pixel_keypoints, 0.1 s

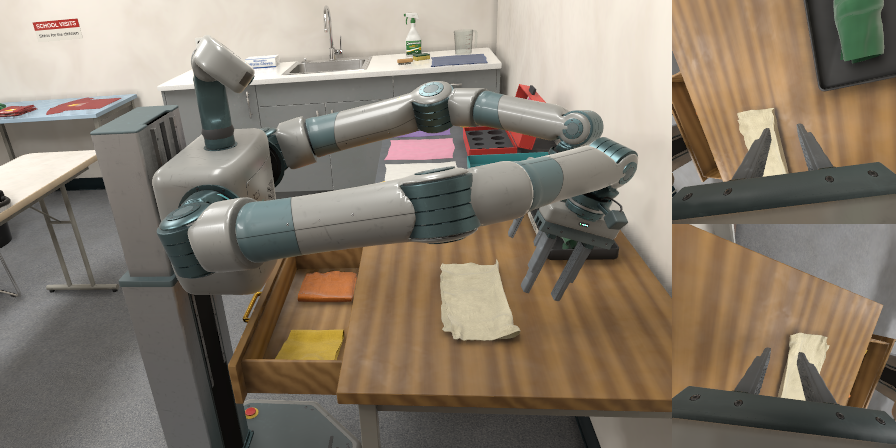R 386 121 1039, -26 86 44, -96 -26 -7, 49. L 422 25 1239, -27 85 46, 94 34 -7, 48. Base. Camera 1497, -9 -90 -42

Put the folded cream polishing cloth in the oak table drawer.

R716507506710594508674587500 L709443495703524491670505500 B500500500
